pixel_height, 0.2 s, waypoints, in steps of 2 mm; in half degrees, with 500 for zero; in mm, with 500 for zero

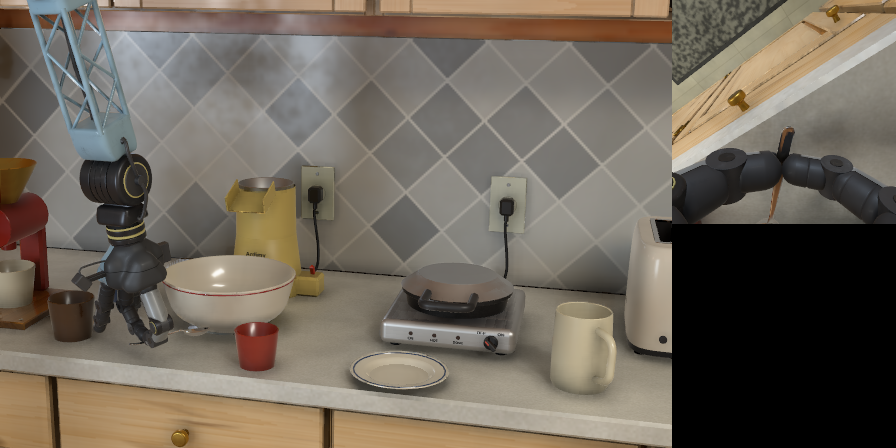R -301 566 1517, 12 99 11, -62 -1 78, 0, tips 0 -14 157, 30 113 167, 0 9 160, -30 113 166. Camera 1512, 0 24 97, 100 -1 0

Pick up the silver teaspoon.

R144337476500500500500t500501499i500503497m500496498r500496503
